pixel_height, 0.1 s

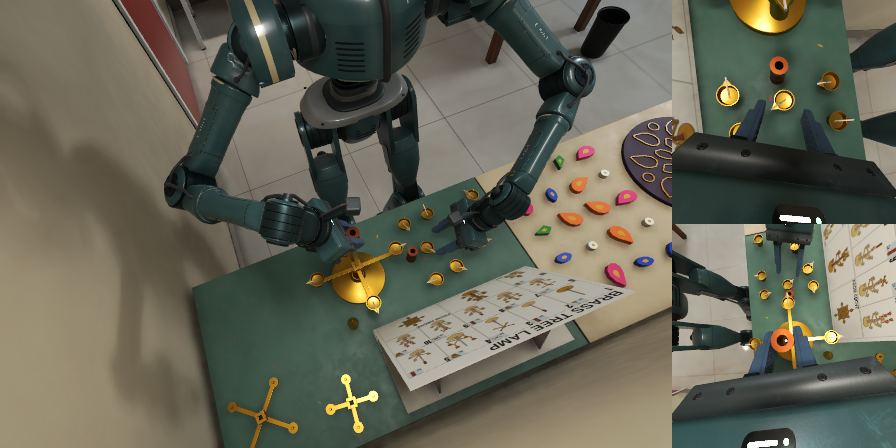R -26 654 298, 48 84 25, 45 0 -89, 25. L 181 850 368, -54 84 -2, -4 0 100, 50. Base. Camera 913, -8 89 45, 100 9 0

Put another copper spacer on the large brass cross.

R353240236500500500476 L439239063 B500500500
